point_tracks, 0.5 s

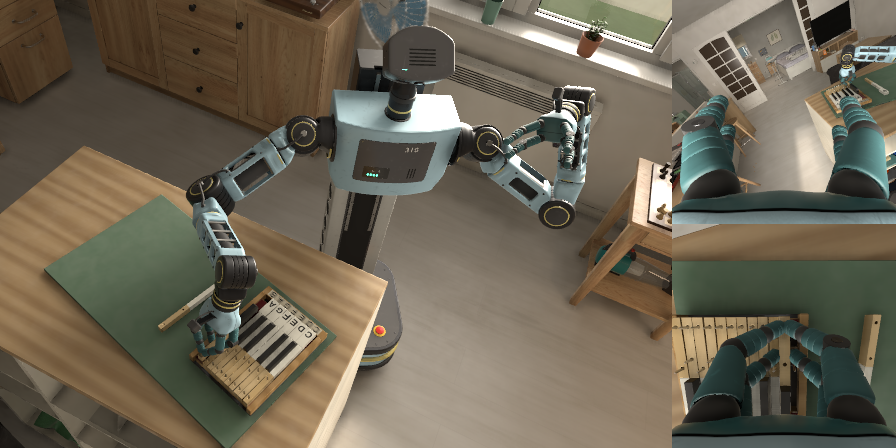R -276 267 1186, -35 78 52, -76 -56 32, 0, tips 18 -6 130, 19 6 130, -19 12 130, -19 -11 130. L 439 -157 1176, -61 61 -50, -75 -23 63, 112, tips 19 66 131, 19 -66 131, -19 -66 131, -19 66 131. Base. Camera 1184, 12 -64 -76
0: (222.5, 306.4, 1.123)
1: (212.4, 347.6, 1.182)
2: (206.1, 341.8, 1.189)
3: (0.018, -0.006, 0.130)
4: (0.019, 0.006, 0.130)
5: (-0.019, 0.012, 0.130)
6: (-0.019, -0.011, 0.130)
10: (559.0, 121.9, 1.236)
11: (508.1, 146.3, 1.217)
12: (567.5, 155.1, 1.135)
13: (0.019, 0.066, 0.131)
14: (0.019, -0.066, 0.131)
15: (-0.019, -0.066, 0.131)
16: (-0.019, 0.066, 0.131)
base: (0.000, 0.000, 0.000)

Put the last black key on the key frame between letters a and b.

0: (223.4, 306.9, 1.129)
1: (212.4, 348.3, 1.186)
2: (206.2, 342.5, 1.193)
3: (0.018, 0.007, 0.123)
4: (0.018, -0.014, 0.118)
5: (-0.020, -0.008, 0.121)
6: (-0.019, 0.009, 0.120)
10: (559.0, 121.9, 1.237)
11: (508.1, 146.3, 1.217)
12: (567.5, 155.0, 1.135)
